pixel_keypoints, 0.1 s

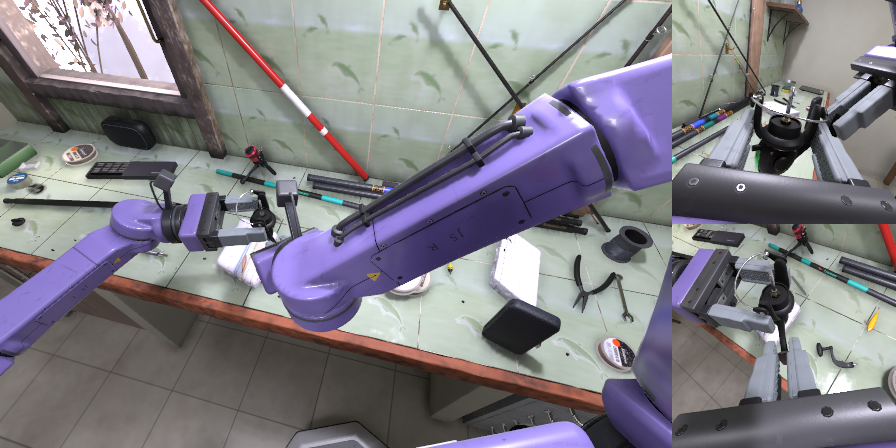R -92 38 485, -36 -8 93, 88 -37 31, 13. L -133 -10 529, 100 -6 6, 8 78 -63, 62. Base. Head -9 50. Camera 657, 0 -64 -77

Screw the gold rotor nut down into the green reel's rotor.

R460556500425545492459523508 L355496500422515507425468495 B500500500
